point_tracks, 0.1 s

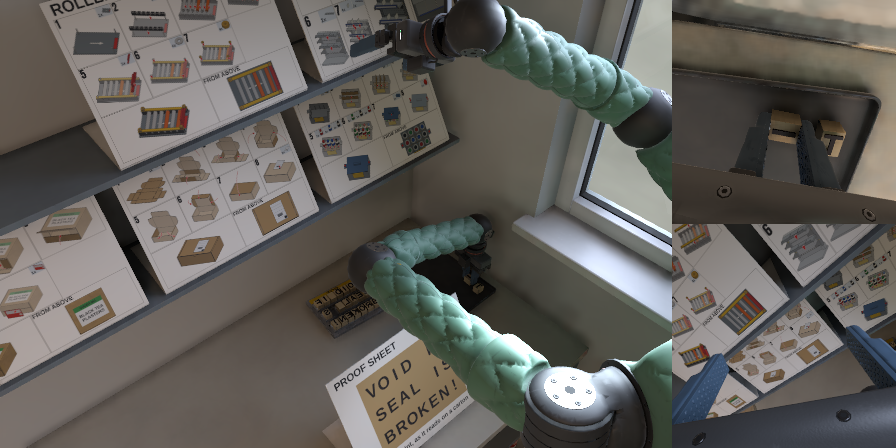R 83 -293 1059, -59 -1 81, 81 3 59, 110. L 420 166 1894, 5 74 67, 54 54 -64, 25. Base. Camera 1442, -5 -74 -67
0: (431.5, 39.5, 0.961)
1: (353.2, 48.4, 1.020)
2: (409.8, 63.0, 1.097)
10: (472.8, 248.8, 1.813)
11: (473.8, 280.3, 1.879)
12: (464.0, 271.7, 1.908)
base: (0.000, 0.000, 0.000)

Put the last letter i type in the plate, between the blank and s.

0: (431.3, 39.5, 0.962)
1: (353.0, 48.5, 1.021)
2: (409.6, 63.0, 1.097)
10: (473.0, 248.0, 1.810)
11: (471.2, 277.1, 1.884)
12: (466.8, 273.3, 1.897)
